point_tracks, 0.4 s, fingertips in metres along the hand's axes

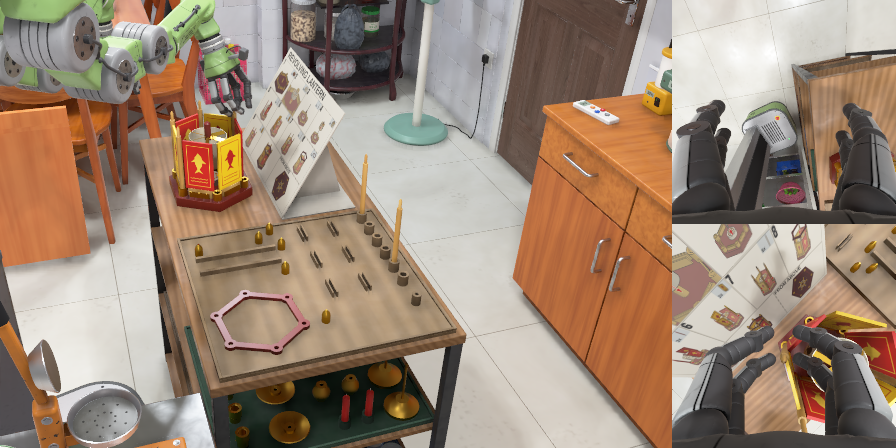R -241 -288 1894, 34 86 38, -42 50 -76, 20, tips 18 -18 147, 18 18 147, -18 18 147, -18 -18 147. L -605 -364 2043, -4 83 55, 99 -3 13, 126, tips 18 74 147, 18 -74 147, -18 -74 147, -18 74 147. Base. Camera 1028, 4 -83 -56
0: (218.2, 60.5, 1.848)
1: (241.5, 103.3, 1.909)
2: (233.2, 109.4, 1.879)
3 thumb: (0.018, -0.018, 0.147)
4 index: (0.018, 0.018, 0.147)
5 middle: (-0.018, 0.018, 0.147)
6 ring: (-0.018, -0.018, 0.147)
10: (102.1, 43.0, 1.977)
11: (135.8, 86.0, 2.053)
12: (79.4, 86.7, 2.034)
13 thumb: (0.018, 0.074, 0.147)
14 index: (0.018, -0.074, 0.147)
15 middle: (-0.018, -0.074, 0.147)
16 ring: (-0.018, 0.074, 0.147)
base: (0.000, 0.000, 0.000)

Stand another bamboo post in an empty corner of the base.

0: (217.8, 57.3, 1.844)
1: (241.3, 100.1, 1.905)
2: (232.6, 106.5, 1.874)
3 thumb: (0.018, -0.019, 0.147)
5 middle: (-0.018, 0.019, 0.147)
6 ring: (-0.018, -0.019, 0.147)
10: (102.1, 43.0, 1.977)
11: (135.8, 86.1, 2.053)
12: (79.4, 86.7, 2.034)
